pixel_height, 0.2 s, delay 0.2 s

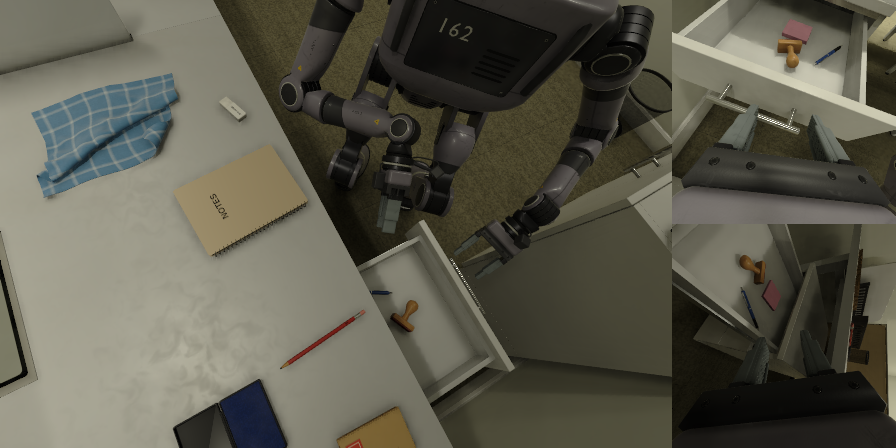R 192 656 223, -9 50 -86, -4 -87 -50, 46. L 446 772 165, -59 63 -50, -64 0 77, 70. Camera 848, 11 94 32, 99 -12 0

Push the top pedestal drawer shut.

R385224192500500500500 L467262074
